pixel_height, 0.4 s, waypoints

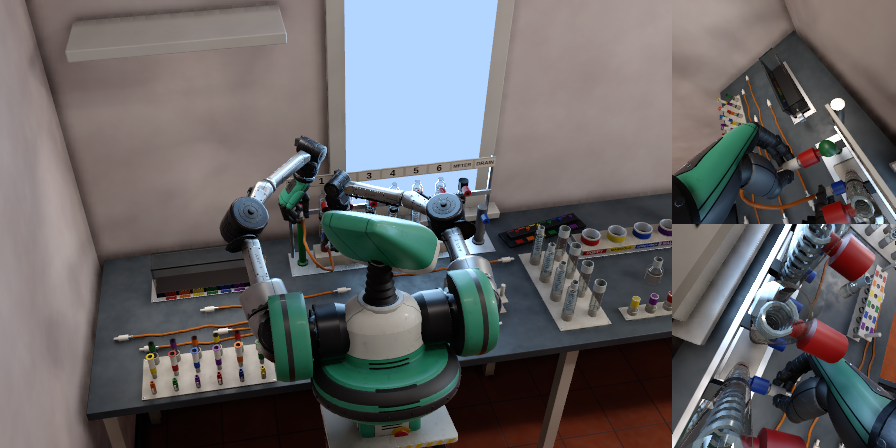R -41 1397 1683, -57 82 1, 82 57 -5, 8, tips 14 33 124, 25 55 127, 6 57 125, -10 43 56, -22 42 51. L -119 1281 1667, 32 95 7, 91 -33 27, 7, tips 13 -35 124, 24 -57 126, 6 -57 125, -10 -43 56, -22 -42 51. Base. Camera 1520, -1 62 79, 100 2 0

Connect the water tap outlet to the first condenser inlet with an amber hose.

R327240126496499525493t508550467i491469483m499475484r500500500l500500500 L301213239505500475493t510452467i493529485m498526484r500500500l500500500 B500500500
